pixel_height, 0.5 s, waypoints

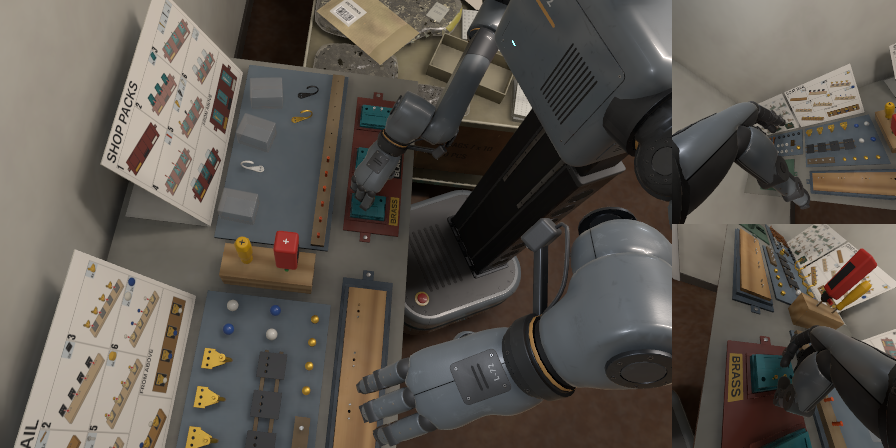R 140 1059 478, 0 100 -1, -66 0 -75, 5, tips 17 31 107, 25 62 109, 6 44 75, -13 40 66. L 120 540 43, 0 100 0, 94 0 34, 96, tips 17 13 122, 29 -106 123, 6 -107 125, -18 -107 121. Base. Camera 1097, 5 93 36, 100 -6 0

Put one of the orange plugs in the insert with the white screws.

R329155046500519500501t500499500i500500500m500500500r500500500 L423376557 B500500500
